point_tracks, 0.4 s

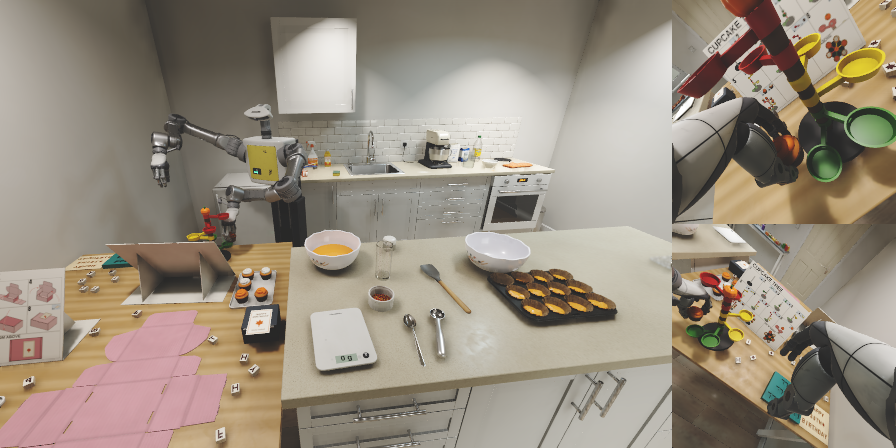R -907 -224 1495, 1 91 41, 20 40 -89, 74, tips 11 6 134, 26 95 135, 7 96 135, -11 44 71. L -564 65 1496, 1 91 42, 2 -42 91, 45, tips 13 -19 134, 26 -80 135, 7 -81 135, -11 -45 65. Base. Camera 779, -1 -91 -41
0: (159.0, 158.4, 1.445)
1: (167.9, 178.7, 1.536)
2: (161.9, 183.4, 1.453)
3: (0.011, 0.006, 0.134)
4: (0.026, 0.095, 0.135)
5: (0.007, 0.096, 0.135)
6: (-0.011, 0.044, 0.071)
10: (225.7, 214.4, 1.446)
11: (231.6, 232.4, 1.526)
12: (227.2, 237.9, 1.467)
13: (0.013, -0.019, 0.134)
14: (0.026, -0.080, 0.135)
15: (0.007, -0.081, 0.135)
16: (-0.011, -0.045, 0.065)
base: (0.000, 0.000, 0.000)

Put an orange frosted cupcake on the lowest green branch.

0: (159.0, 158.3, 1.445)
1: (167.9, 178.7, 1.537)
2: (161.9, 183.4, 1.453)
4: (0.026, 0.096, 0.135)
6: (-0.011, 0.043, 0.071)
10: (220.6, 214.5, 1.471)
11: (226.2, 232.9, 1.543)
12: (222.8, 237.1, 1.497)
13: (0.012, -0.024, 0.133)
14: (0.025, -0.078, 0.136)
15: (0.007, -0.078, 0.134)
